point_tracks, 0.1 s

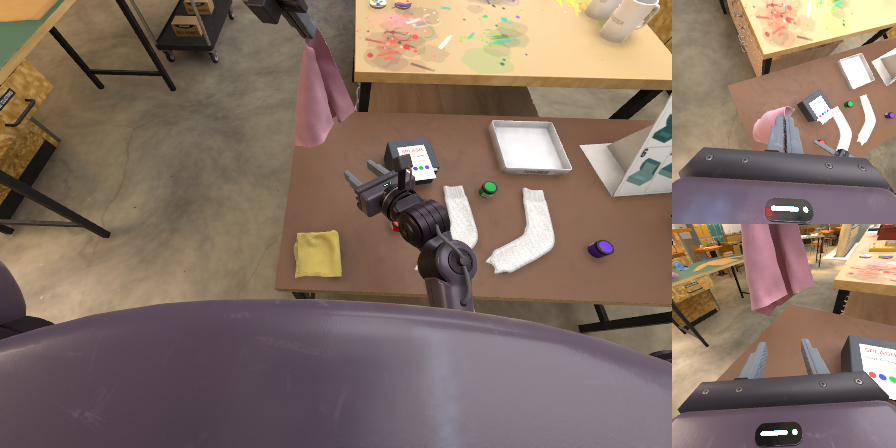R 54 -117 605, -45 -56 70, 87 -44 21, 48. L -51 -336 469, 40 2 91, 85 36 -39, 2. Base. Camera 657, 0 -45 -89
0: (391.5, 196.9, 0.522)
1: (346.0, 176.5, 0.598)
2: (372.3, 164.3, 0.613)
10: (259.6, -33.9, 0.360)
11: (310.7, 28.4, 0.465)
12: (300.3, 27.2, 0.474)
base: (0.000, 0.000, 0.000)

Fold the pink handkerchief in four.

0: (391.6, 196.6, 0.523)
1: (346.2, 176.3, 0.599)
2: (372.5, 164.1, 0.614)
10: (260.9, -33.6, 0.361)
11: (311.0, 28.4, 0.467)
12: (301.6, 27.3, 0.475)
